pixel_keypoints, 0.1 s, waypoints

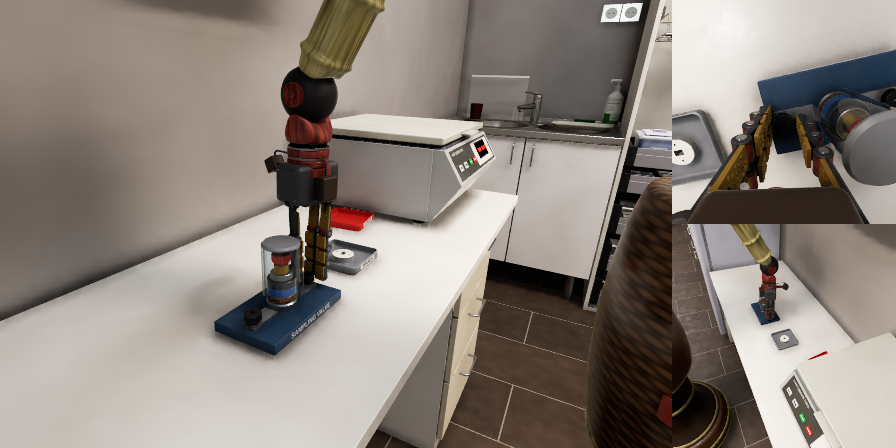R -48 75 701, -3 95 32, -64 22 -73, 30. Base. Camera 1112, 2 -94 -34

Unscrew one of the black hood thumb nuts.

R470462498484565480454568518 B500500500
